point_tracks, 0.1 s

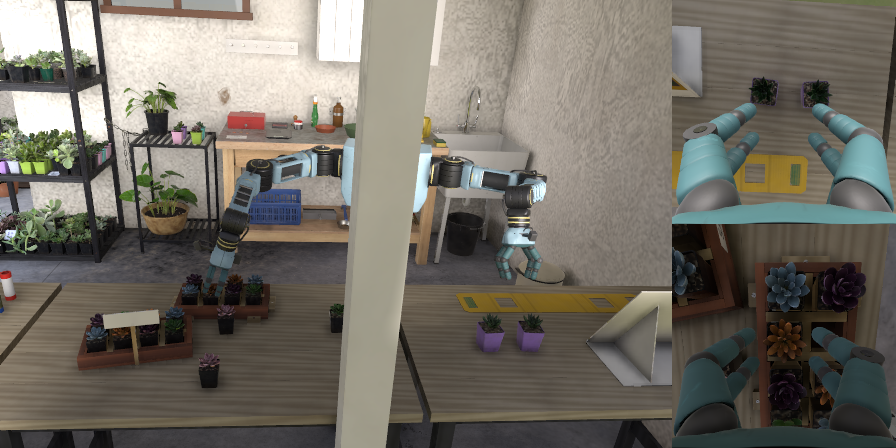R -370 184 1552, -35 87 34, -8 -39 92, 58, tips 19 -37 131, 19 37 131, -19 37 131, -19 -37 131. L 519 143 1463, -1 100 2, -99 -1 -13, 57, tips 19 37 131, 19 -37 131, -19 -37 131, -19 37 131. Base. Camera 886, 5 -92 -39
0: (223.7, 249.9, 1.512)
1: (210.8, 290.4, 1.516)
2: (214.3, 277.6, 1.588)
3: (0.019, -0.037, 0.131)
4: (0.019, 0.037, 0.131)
5: (-0.019, 0.037, 0.131)
6: (-0.019, -0.037, 0.131)
10: (517.6, 231.1, 1.461)
11: (504.0, 273.2, 1.458)
12: (529.7, 273.1, 1.468)
13: (0.019, 0.037, 0.131)
14: (0.019, -0.037, 0.131)
15: (-0.019, -0.037, 0.131)
16: (-0.019, 0.037, 0.131)
base: (0.000, 0.000, 0.000)

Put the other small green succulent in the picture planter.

0: (237.4, 239.8, 1.493)
1: (225.6, 281.4, 1.495)
2: (228.3, 269.1, 1.568)
3: (0.019, -0.038, 0.131)
5: (-0.019, 0.038, 0.131)
6: (-0.019, -0.038, 0.131)
10: (517.7, 231.1, 1.461)
11: (503.9, 273.2, 1.458)
12: (529.9, 273.1, 1.468)
13: (0.019, 0.038, 0.131)
15: (-0.019, -0.038, 0.131)
